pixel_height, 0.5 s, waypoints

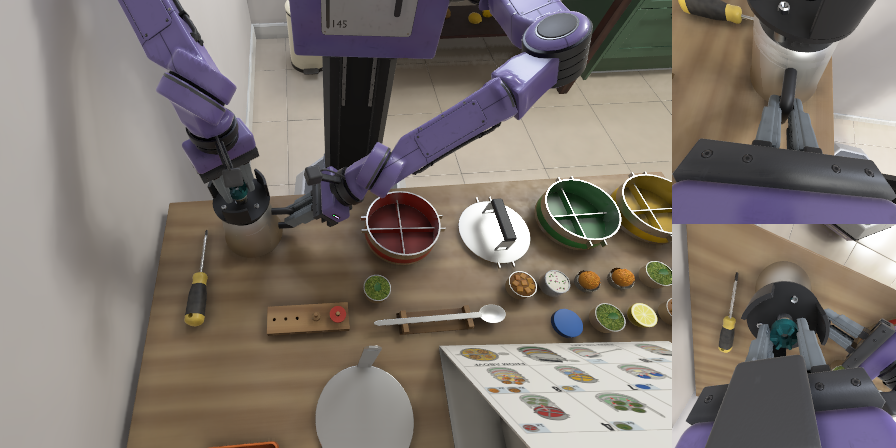R -169 513 366, 0 100 0, 81 0 58, 33. L -79 614 371, -77 64 -4, -6 0 100, 14. Base. Camera 674, 1 87 50, 100 -1 0

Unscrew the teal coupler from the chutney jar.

R235186162500506500515 L293215059500500500486
